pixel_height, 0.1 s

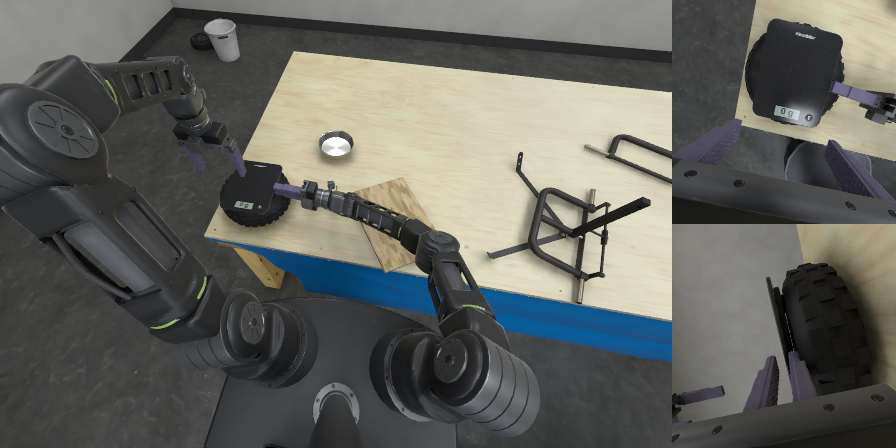R -203 748 554, -96 3 26, 3 100 -1, 16. L -320 567 493, 0 100 0, 98 0 -17, 110. Camera 847, 0 87 48, 100 0 0

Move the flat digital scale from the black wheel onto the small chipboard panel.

R274188100500500500501 L221167280500500500500
